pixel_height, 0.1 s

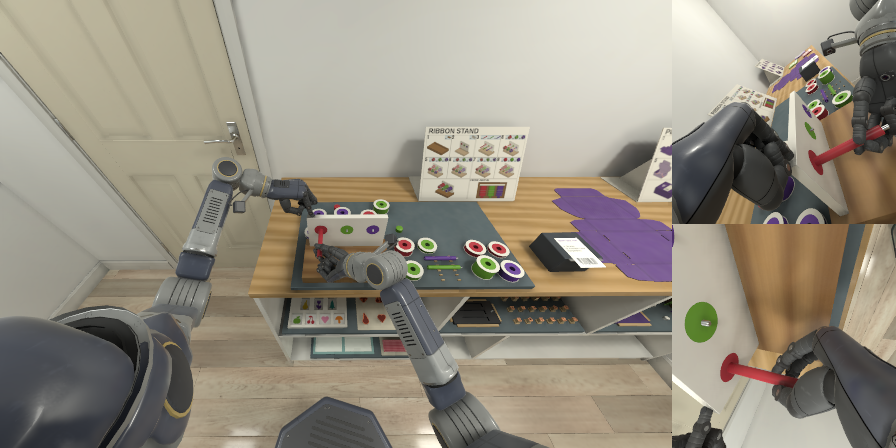R -47 502 399, -77 1 64, 1 100 0, 2, tips 14 38 123, 24 59 126, 6 51 123, -10 42 56, -22 42 51. L -75 445 483, 44 90 5, -89 44 -8, 0, tips 21 -44 80, 17 -52 126, 6 -44 74, -10 -40 66, -22 -39 60. Base. Head 14 45. Camera 629, 0 71 70, 100 0 0

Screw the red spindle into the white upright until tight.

R320248125500501492503t499498500i499502500m500503500r499500500l500500500 L310216170499500503500t500499501i500501499m500500500r500500500l500500500 B500500500
